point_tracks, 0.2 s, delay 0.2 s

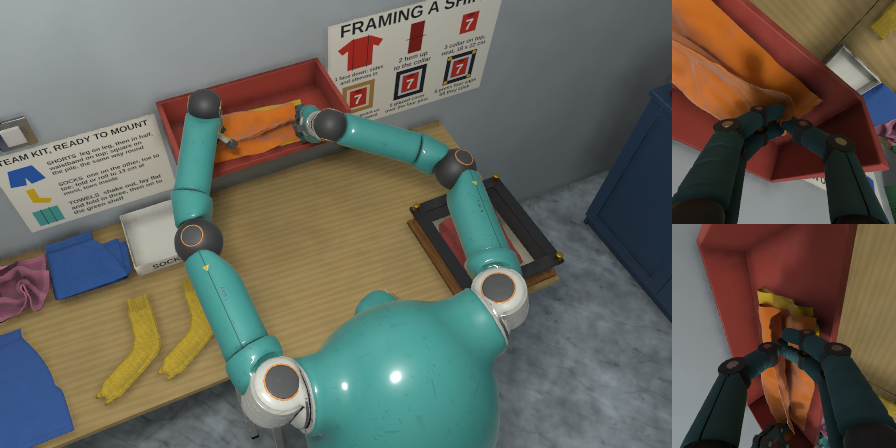R -92 -256 1543, -34 -18 93, 26 93 27, 0, tips 0 -4 145, 12 6 147, -12 5 147. L -317 -199 1504, -18 21 96, -59 76 -27, 0, tips 0 5 143, 12 -7 145, -12 -6 145. Base. Camera 1491, 1 -59 -81
0: (313.2, 123.0, 1.432)
1: (297.7, 118.1, 1.541)
2: (299.9, 125.8, 1.546)
3: (0.000, -0.004, 0.145)
4: (0.012, 0.006, 0.147)
5: (-0.012, 0.005, 0.147)
10: (205.2, 124.8, 1.388)
11: (204.0, 145.5, 1.501)
12: (209.2, 139.6, 1.507)
13: (0.000, 0.005, 0.143)
14: (0.012, -0.007, 0.145)
15: (-0.012, -0.006, 0.145)
base: (0.000, 0.000, 0.000)

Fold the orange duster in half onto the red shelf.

0: (313.4, 115.6, 1.433)
1: (297.9, 111.1, 1.541)
2: (300.0, 118.8, 1.546)
3: (0.000, 0.011, 0.137)
4: (0.012, -0.007, 0.141)
5: (-0.012, -0.007, 0.141)
10: (206.1, 122.5, 1.386)
11: (204.8, 143.4, 1.499)
12: (210.0, 137.5, 1.505)
13: (0.000, -0.013, 0.132)
14: (0.012, 0.009, 0.138)
15: (-0.012, 0.010, 0.137)
